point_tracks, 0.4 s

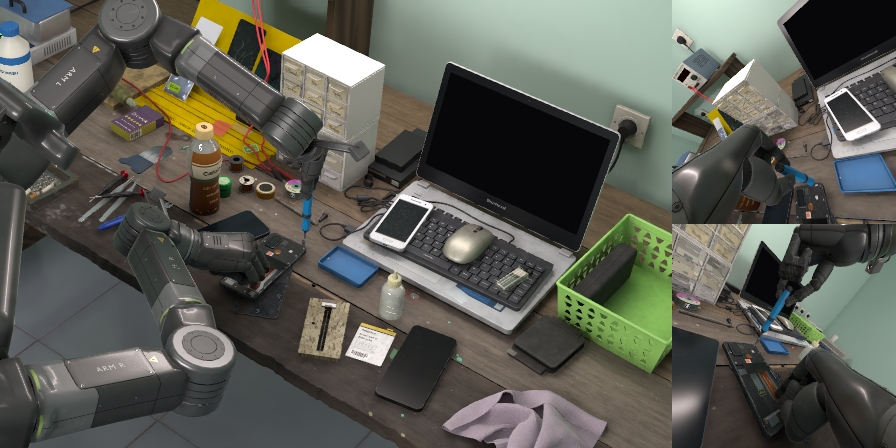R -138 90 1849, 33 64 69, 93 -35 -13, 0, tips 21 44 80, 17 48 125, 6 44 75, -10 40 66, -22 39 60. L -43 -59 1852, -10 74 67, -25 63 -74, 3, tips 15 -34 123, 16 -58 125, 7 -45 62, -10 -43 56, -22 -42 51. Camera 1264, 7 -77 -63
0: (221.8, 231.5, 1.766)
1: (245.6, 279.6, 1.850)
2: (256.8, 275.4, 1.847)
3: (0.021, 0.044, 0.080)
4: (0.017, 0.048, 0.125)
5: (0.006, 0.044, 0.075)
6: (-0.010, 0.040, 0.066)
7: (-0.022, 0.039, 0.060)
10: (315.2, 129.6, 1.772)
11: (306.8, 191.4, 1.844)
12: (310.5, 183.0, 1.861)
13: (0.015, -0.034, 0.123)
14: (0.016, -0.058, 0.125)
15: (0.007, -0.045, 0.062)
16: (-0.010, -0.043, 0.056)
17: (-0.022, -0.042, 0.051)

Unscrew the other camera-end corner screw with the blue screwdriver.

0: (221.8, 231.6, 1.766)
1: (245.7, 279.6, 1.850)
2: (256.8, 275.5, 1.848)
10: (316.0, 127.6, 1.769)
11: (307.1, 189.0, 1.841)
12: (310.5, 181.7, 1.856)
13: (0.017, -0.047, 0.119)
14: (0.018, -0.045, 0.121)
15: (0.006, -0.045, 0.063)
16: (-0.011, -0.044, 0.055)
